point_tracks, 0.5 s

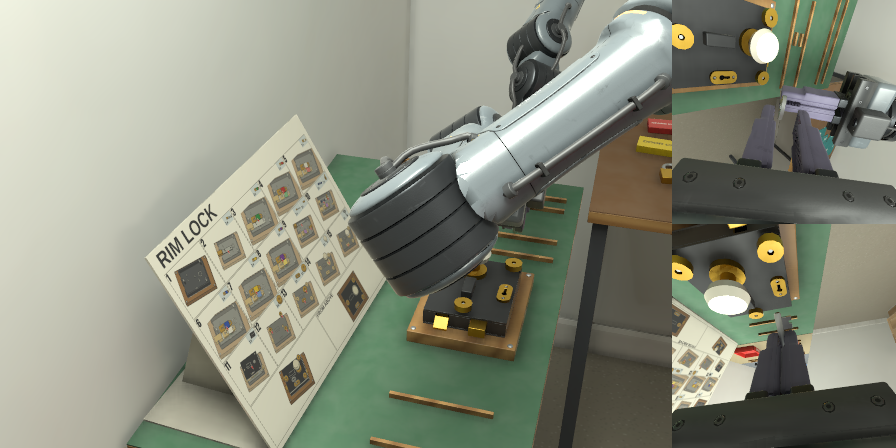R 260 -6 1308, -21 96 -21, 95 15 -28, 5. L 242 -19 1240, 23 27 94, 21 -95 22, 22. Base. Camera 826, -2 -86 -52
0: (527.5, 141.4, 1.333)
1: (505.2, 217.5, 1.311)
2: (522.4, 220.0, 1.304)
10: (506.8, 182.5, 1.128)
11: (513.5, 195.2, 1.245)
12: (508.4, 224.0, 1.235)
base: (0.000, 0.000, 0.000)

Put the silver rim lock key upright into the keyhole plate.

0: (527.4, 141.3, 1.333)
1: (506.9, 217.7, 1.310)
2: (520.7, 219.7, 1.305)
10: (506.8, 188.9, 1.142)
11: (513.0, 200.7, 1.259)
12: (509.2, 227.4, 1.251)
